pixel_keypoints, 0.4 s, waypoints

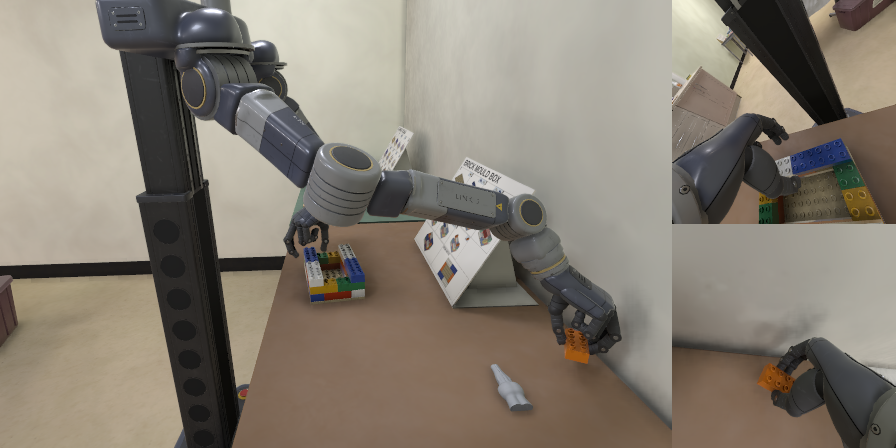R 405 196 656, 4 95 32, 87 12 -47, 26, tips 14 26 124, 24 66 125, 7 67 125, -10 43 56, -22 42 51. L -66 62 974, 4 95 32, 93 -15 33, 58, tips 14 -11 124, 24 -83 126, 7 -84 125, -10 -40 66, -22 -39 59. Base. Camera 465, -3 -95 -32

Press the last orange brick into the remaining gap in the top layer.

R705518555686611540705613564t502520494i498489497m499490497r499500500l501499501 L484450597496509604475519584t500500500i500500500m500500500r500500500l501500500 B500500500
